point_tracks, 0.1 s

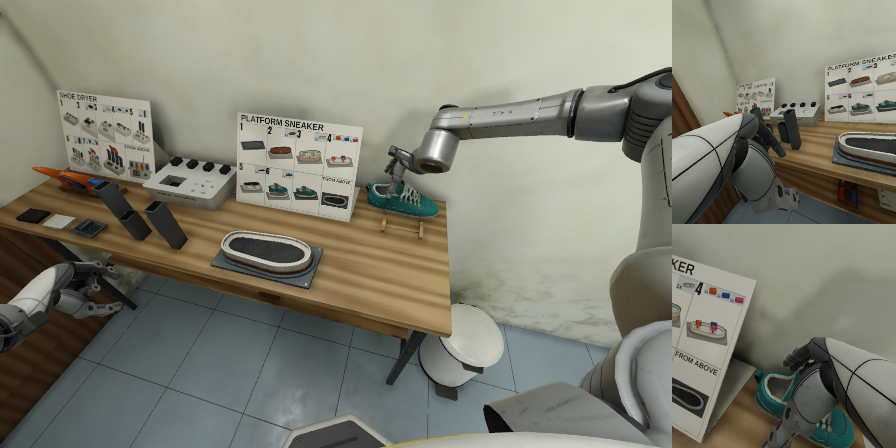R 161 -128 797, -35 56 75, 21 -73 64, 104, tips 9 -10 133, 25 112 135, 7 113 135, -12 112 131. L -438 130 511, 26 33 91, 46 79 -41, 31, tips 13 -18 134, 16 -84 135, 7 -47 80, -11 -43 71. Base. Camera 631, 0 -69 -73
0: (409.3, 151.4, 0.707)
1: (385.5, 194.6, 0.757)
2: (388.9, 169.3, 0.837)
3: (0.009, -0.010, 0.133)
4: (0.025, 0.112, 0.135)
5: (0.007, 0.113, 0.135)
6: (-0.012, 0.112, 0.131)
10: (33.1, 281.6, 0.402)
11: (114.6, 300.9, 0.500)
12: (111.8, 277.7, 0.521)
13: (0.013, -0.018, 0.134)
14: (0.016, -0.084, 0.135)
15: (0.007, -0.047, 0.080)
16: (-0.011, -0.043, 0.071)
base: (0.000, 0.000, 0.000)

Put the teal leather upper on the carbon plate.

0: (423.0, 148.5, 0.726)
1: (396.9, 189.7, 0.777)
2: (399.3, 165.1, 0.855)
3: (0.009, -0.009, 0.133)
5: (0.007, 0.112, 0.135)
6: (-0.012, 0.113, 0.131)
10: (33.1, 281.4, 0.401)
11: (114.7, 300.9, 0.499)
12: (111.9, 277.5, 0.521)
16: (-0.011, -0.044, 0.071)
